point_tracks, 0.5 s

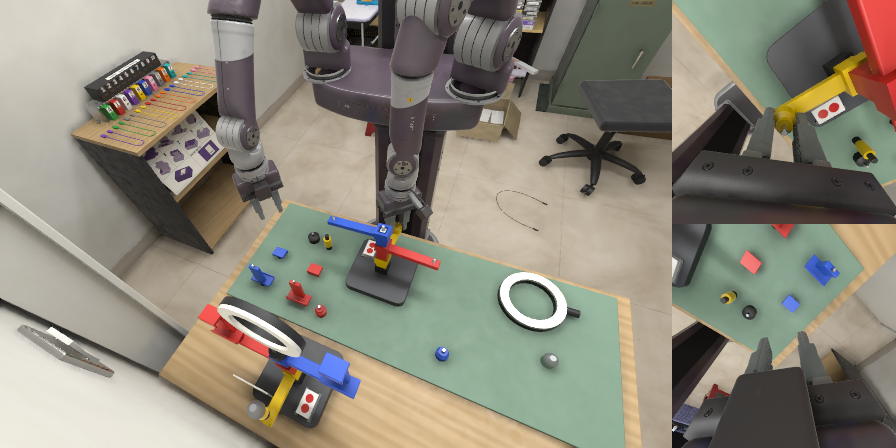R -163 -36 780, 10 61 78, -90 39 -19, 36. L 158 4 835, 8 64 76, -94 30 -16, 27. Base. Camera 765, -11 -62 -78
0: (253.8, 172.0, 0.686)
1: (279.3, 203.9, 0.785)
2: (257.8, 212.6, 0.775)
10: (398.4, 191.7, 0.744)
11: (387.0, 227.3, 0.831)
12: (403.2, 221.8, 0.838)
base: (0.000, 0.000, 0.000)

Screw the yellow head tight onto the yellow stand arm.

0: (260.9, 176.2, 0.701)
1: (287.0, 204.9, 0.804)
2: (261.9, 217.6, 0.787)
10: (398.4, 191.3, 0.742)
11: (384.9, 227.6, 0.829)
12: (405.3, 220.8, 0.838)
